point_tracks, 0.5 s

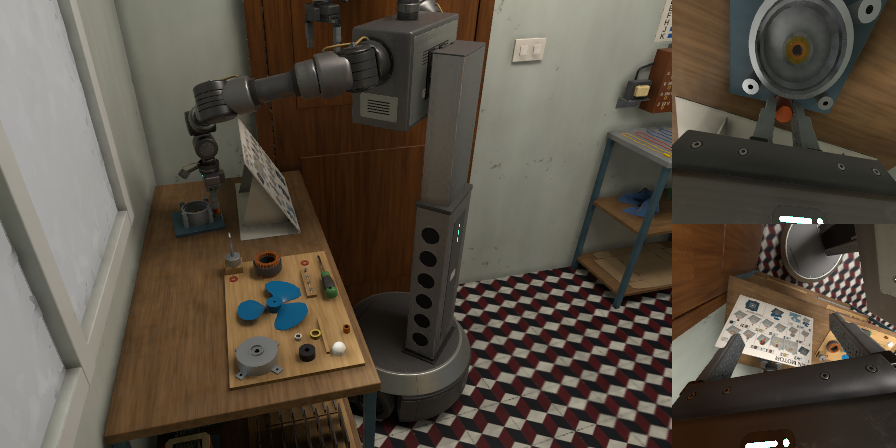R -40 -558 1521, 3 86 52, 70 35 -62, 110. L -408 -69 1636, 2 86 51, -36 -48 80, 20. Base. Camera 842, -2 -86 -52
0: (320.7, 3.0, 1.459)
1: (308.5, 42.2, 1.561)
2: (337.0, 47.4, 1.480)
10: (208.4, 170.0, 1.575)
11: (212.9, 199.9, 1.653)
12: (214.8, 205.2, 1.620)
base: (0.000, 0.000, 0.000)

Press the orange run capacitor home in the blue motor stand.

0: (320.8, 2.9, 1.458)
1: (308.5, 42.2, 1.561)
2: (337.0, 47.3, 1.480)
10: (208.8, 171.7, 1.578)
11: (213.5, 202.0, 1.653)
12: (215.0, 206.2, 1.627)
base: (0.000, 0.000, -0.001)
